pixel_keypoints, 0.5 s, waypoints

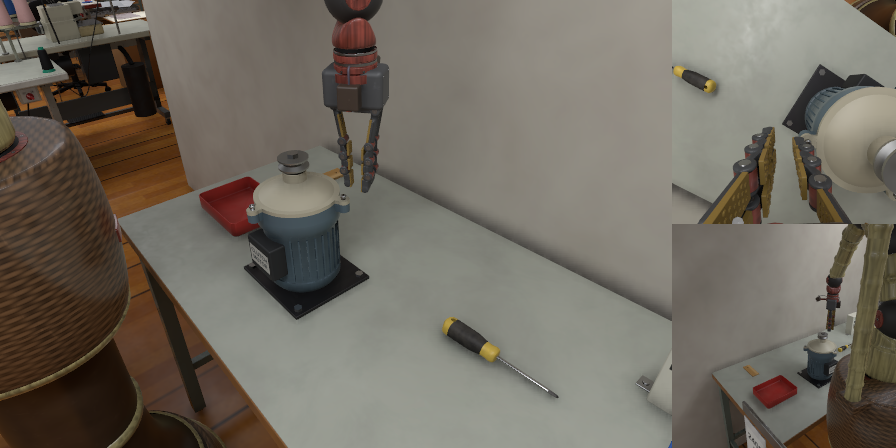R 37 -82 785, 5 83 55, -95 -13 28, 19. Base. Camera 623, -5 -83 -55

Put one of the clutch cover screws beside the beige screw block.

R502324536511431523499418543 B500500500
